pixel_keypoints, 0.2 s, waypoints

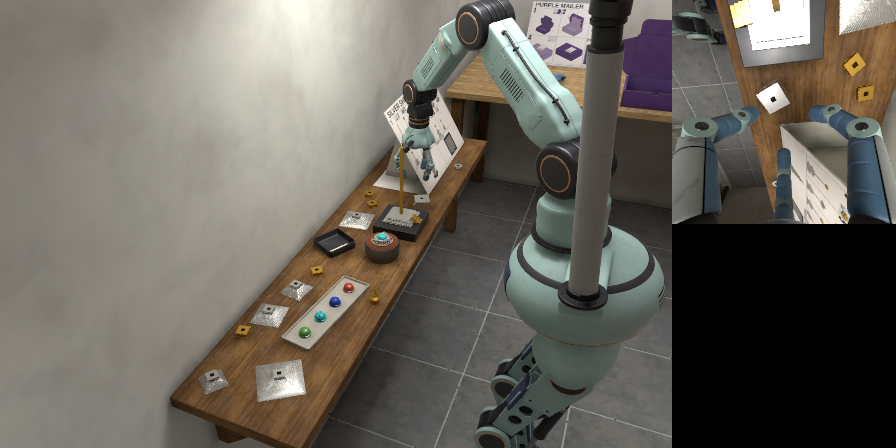R 246 -160 1771, 5 84 54, -48 -45 75, 65, tips 0 -40 146, 35 20 147, -35 20 147. Base. Camera 961, -5 -84 -54

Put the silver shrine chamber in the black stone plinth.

R581381510589444509571426512t500500500i500501500m500500500
